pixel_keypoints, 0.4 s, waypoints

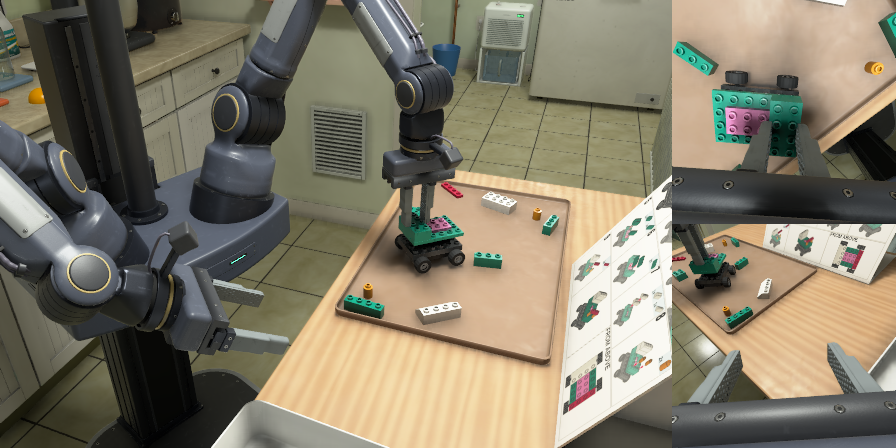R -89 119 741, 80 25 55, 40 46 -79, 87. L 136 -13 1026, 1 86 51, -94 18 -28, 24. Base. Camera 609, -1 -86 -51

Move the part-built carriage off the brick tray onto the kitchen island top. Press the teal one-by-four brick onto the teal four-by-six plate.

R337616501415606500442682500 L571384432562489439573485433 B500500500
